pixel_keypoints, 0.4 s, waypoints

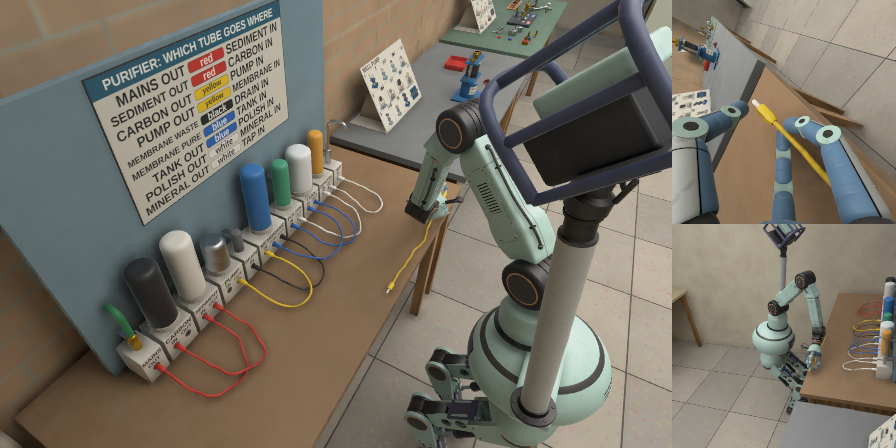R 363 -73 1445, 45 -11 89, -26 94 24, 31, tips 0 -53 146, 8 3 147, -8 3 146. Base. Camera 1766, 0 -73 -68

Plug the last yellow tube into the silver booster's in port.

R594474499605459499601475499t500501500i497500499m502500499 B500500500
